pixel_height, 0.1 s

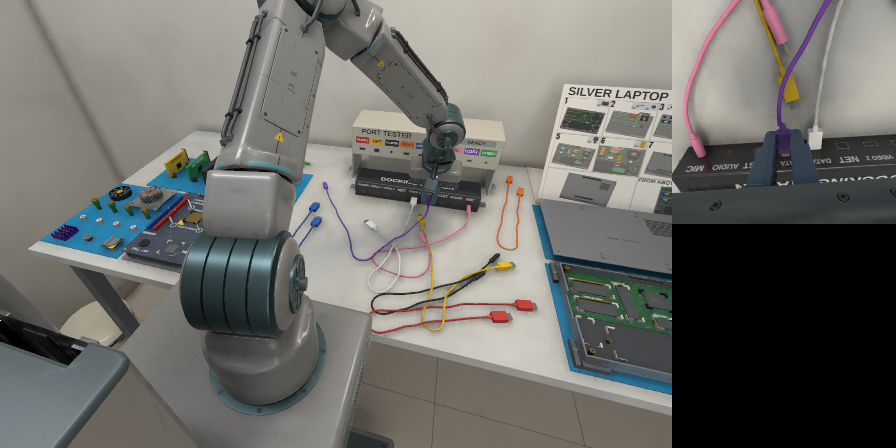R 219 497 682, 6 97 26, -97 -1 25, 12. Base. Camera 550, -2 64 77, 100 3 0

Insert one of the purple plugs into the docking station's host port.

R439204033500503500488 B500500500
